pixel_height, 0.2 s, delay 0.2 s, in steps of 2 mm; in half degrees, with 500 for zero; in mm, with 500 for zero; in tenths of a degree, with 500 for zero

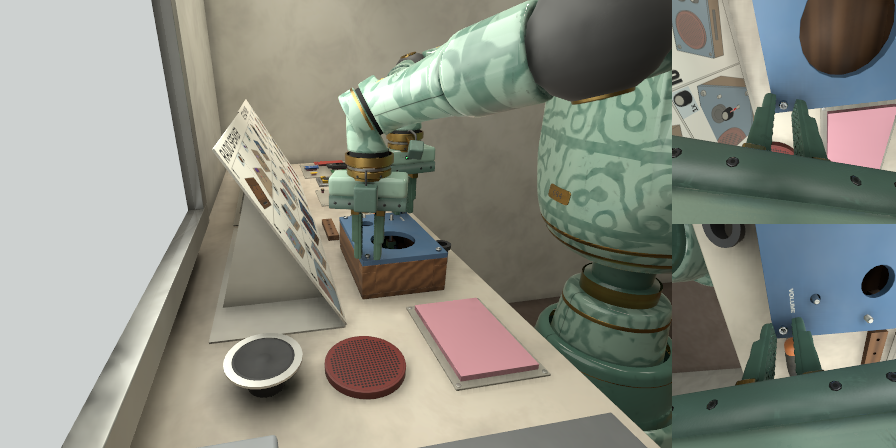R 128 262 744, 1 100 0, -96 1 -29, 18. L 43 262 548, -1 100 0, 98 1 -19, 18. Base. Camera 1145, -1 37 93, 100 3 0

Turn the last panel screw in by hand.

R402206441500397501500 L367248442501397500500 B500500500
